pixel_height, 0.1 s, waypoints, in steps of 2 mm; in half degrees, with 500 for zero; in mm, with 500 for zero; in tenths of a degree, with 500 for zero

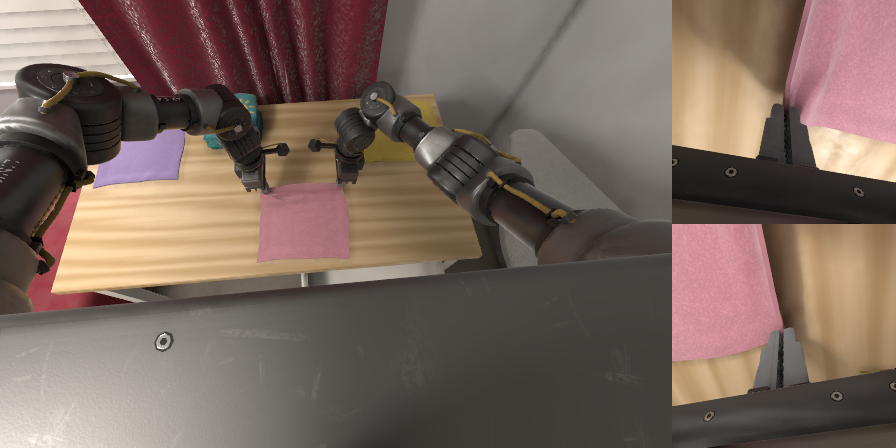R 12 719 451, -14 99 0, -9 -1 100, 2. L -202 721 431, 5 100 1, 9 1 -100, 3. Base. Camera 1616, 0 92 40, 100 0 0

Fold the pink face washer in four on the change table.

R340181457511501501498 L262186457511500501497 B500500500
